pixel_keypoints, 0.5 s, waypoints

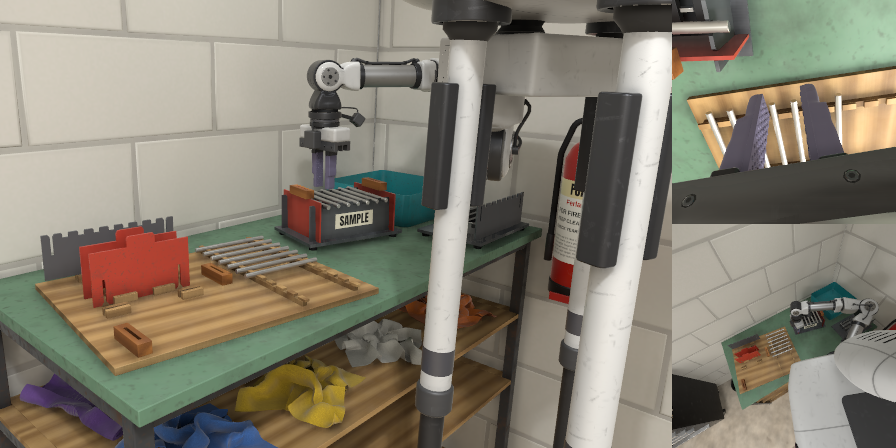R -26 -91 1272, -2 97 26, 70 20 -69, 26. Base. Camera 413, 2 -97 -26

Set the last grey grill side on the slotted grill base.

R395361438390446441402452438 B500500500
